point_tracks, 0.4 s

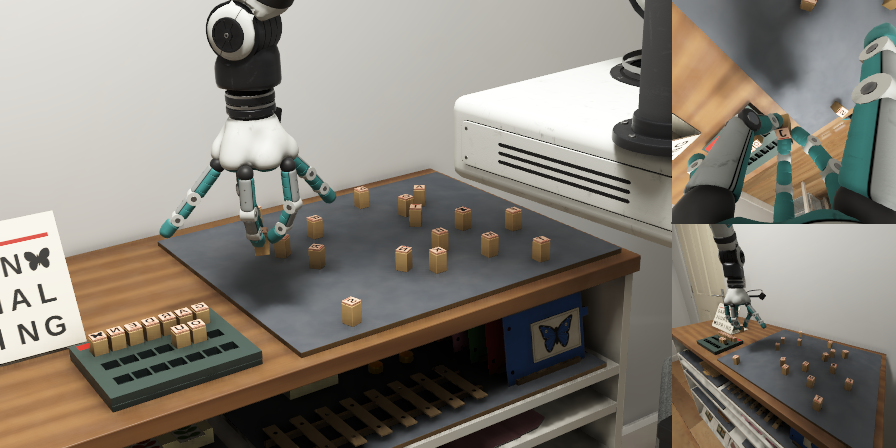R -93 7 1292, 5 93 37, 43 31 -85, 17, tips 0 -16 147, 110 -35 132, 10 14 147, -10 14 148, -110 -35 132. Base. Camera 1444, -4 -93 -36
0: (252.4, 136.1, 1.248)
1: (254.8, 223.9, 1.307)
2: (265.7, 233.3, 1.276)
3: (0.000, -0.016, 0.147)
4: (0.110, -0.035, 0.132)
5: (0.010, 0.014, 0.147)
6: (-0.010, 0.014, 0.148)
7: (-0.110, -0.035, 0.132)
base: (0.000, 0.000, 0.000)

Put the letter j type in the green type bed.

0: (211.6, 171.7, 1.204)
1: (213.3, 264.4, 1.254)
2: (226.7, 268.3, 1.241)
3: (0.000, -0.014, 0.146)
5: (0.009, 0.013, 0.146)
6: (-0.008, 0.012, 0.146)
7: (-0.110, -0.036, 0.131)
